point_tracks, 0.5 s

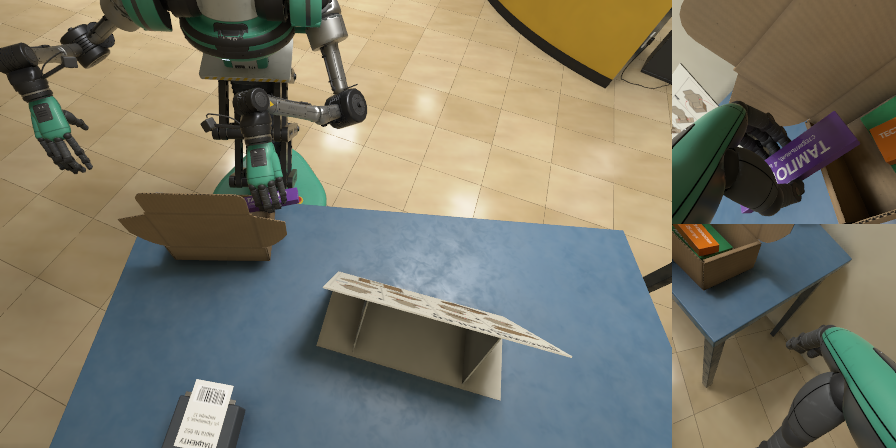R -642 -197 914, 6 40 92, 31 87 -40, 96, tips 15 -19 119, 20 109 123, 4 113 121, -12 114 118, -28 111 98. L -165 -60 853, 12 59 80, -9 -79 60, 35, tips 15 -22 124, 21 -72 125, 4 -72 125, -13 -71 121, -28 -70 109. Base. Camera 1631, 4 -52 -85
0: (47.2, 114.5, 0.804)
1: (84.1, 128.9, 0.937)
2: (85.3, 164.2, 0.891)
3: (0.015, -0.019, 0.119)
4: (0.020, 0.109, 0.123)
5: (0.004, 0.113, 0.121)
6: (-0.012, 0.114, 0.118)
7: (-0.028, 0.111, 0.098)
10: (250.9, 161.6, 0.757)
11: (266.5, 189.6, 0.869)
12: (265.9, 206.9, 0.836)
13: (0.015, -0.022, 0.124)
14: (0.021, -0.072, 0.125)
15: (0.004, -0.072, 0.125)
16: (-0.013, -0.071, 0.121)
17: (-0.028, -0.070, 0.109)
base: (0.000, 0.000, 0.000)

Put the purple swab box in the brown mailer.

0: (47.2, 114.4, 0.804)
1: (84.1, 128.9, 0.936)
2: (85.3, 164.1, 0.890)
3: (0.016, -0.020, 0.119)
4: (0.021, 0.113, 0.121)
7: (-0.028, 0.111, 0.097)
10: (208.1, 167.9, 0.764)
11: (223.4, 193.9, 0.876)
12: (219.9, 207.4, 0.855)
13: (0.015, -0.035, 0.121)
14: (0.021, -0.064, 0.124)
15: (0.004, -0.068, 0.125)
16: (-0.012, -0.069, 0.121)
17: (-0.028, -0.069, 0.109)
